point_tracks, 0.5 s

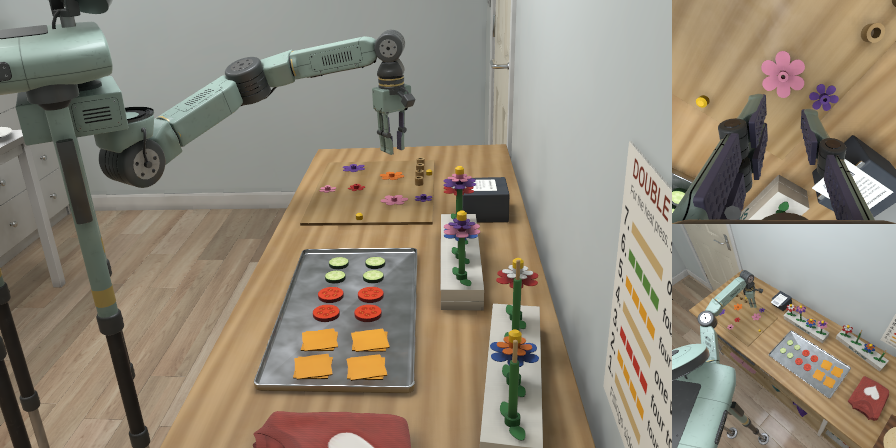R 147 -203 1723, 7 91 40, 87 -25 42, 29. Base. Camera 1479, -7 -91 -40
0: (390.9, 96.6, 1.674)
1: (384.6, 145.2, 1.713)
2: (400.7, 141.3, 1.733)
base: (0.000, 0.000, 0.000)

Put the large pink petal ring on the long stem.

0: (390.5, 135.9, 1.724)
1: (384.4, 182.3, 1.762)
2: (400.1, 178.1, 1.782)
